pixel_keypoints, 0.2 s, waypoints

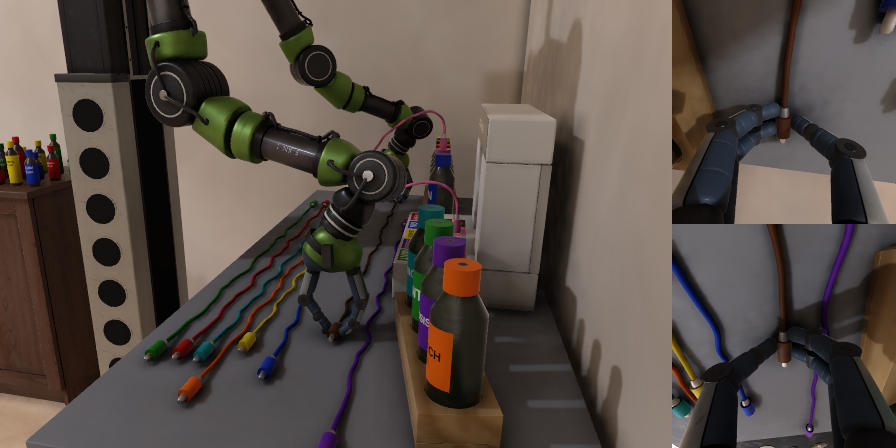R 0 153 797, 4 98 18, 98 -1 -19, 11, tips 0 -15 145, 12 12 146, -12 14 146. L 181 -81 1570, 9 92 37, -97 0 23, 11, tips 0 15 144, 12 -13 146, -12 -14 146. Base. Camera 396, 0 -96 -29

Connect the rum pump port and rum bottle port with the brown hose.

R495535501493648499506647502t500512495i500493497m500491497 L557401500555459499563459500t500490496i500508497m500507498 B500500500
